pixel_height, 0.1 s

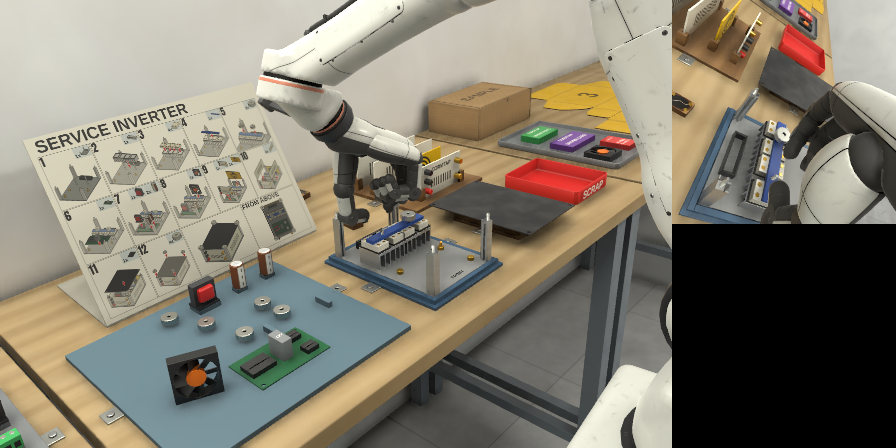R 35 431 945, 3 100 3, 83 -4 56, 16, tips 24 40 155, 24 93 157, 9 62 105, -14 57 93, -30 56 84. Base. Camera 512, -3 42 91, 100 7 0

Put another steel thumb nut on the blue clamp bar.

R349231077499496501501t499499500i500500500m500500500r500500500l501499501 B500500500
